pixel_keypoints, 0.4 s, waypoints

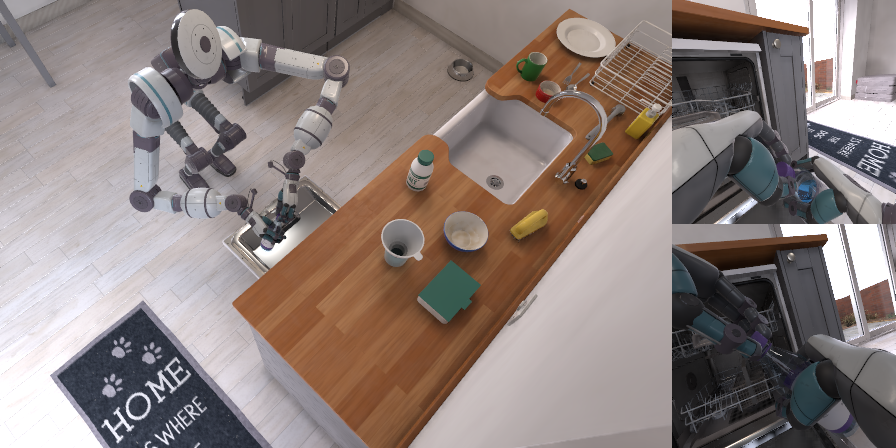R -247 49 2096, 81 38 45, 12 64 -76, 11, tips 21 42 150, 30 80 153, 6 67 152. L -245 -34 2021, -40 74 54, -36 -67 65, 20, tips 24 -35 153, 31 -75 154, 6 -76 154. Base. Camera 2147, 5 -48 -87

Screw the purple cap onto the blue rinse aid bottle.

R422503494444510500445514506t502519494i500489498m500496499 L453454502444484500443488503t500486497i499507498m500504499 B500500500
